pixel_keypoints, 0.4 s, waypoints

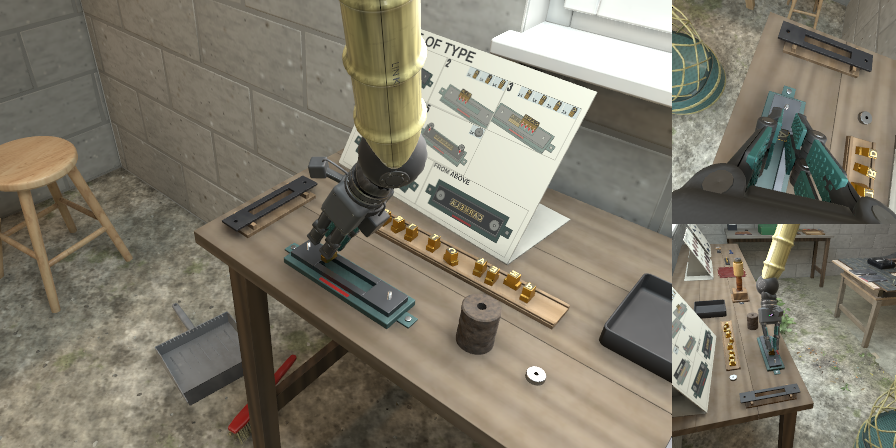R -11 21 937, -36 48 80, 68 -46 57, 15. Base. Camera 1416, 0 -79 -61

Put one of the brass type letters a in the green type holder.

R515475496486532507494522497 B500500500
